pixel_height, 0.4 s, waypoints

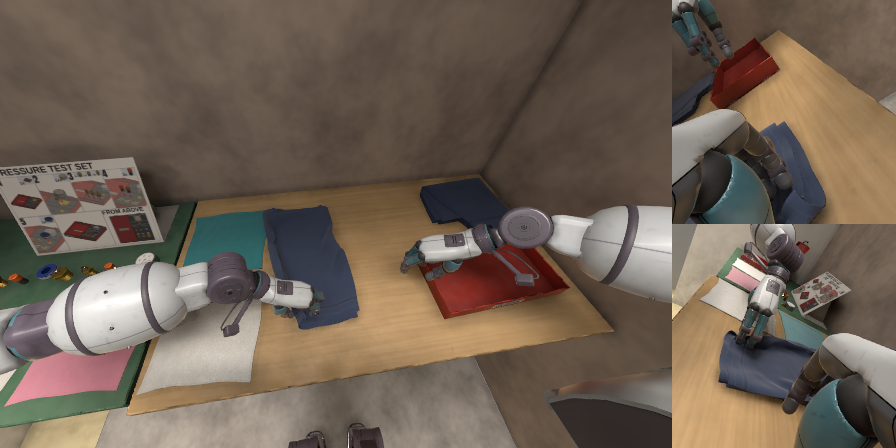R 220 554 295, -20 98 3, -96 -20 18, 30, tips 21 23 153, 22 93 155, 9 54 93. L -99 659 226, 5 100 1, -98 5 -18, 41, tips 21 -27 153, 30 -89 155, 6 -90 155. Base. Camera 696, 0 77 64, 100 0 0

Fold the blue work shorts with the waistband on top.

R425267152500494501499t500500500i500500500m500500500 L300311031500500500501t500500500i500499500m500500500 B500500500
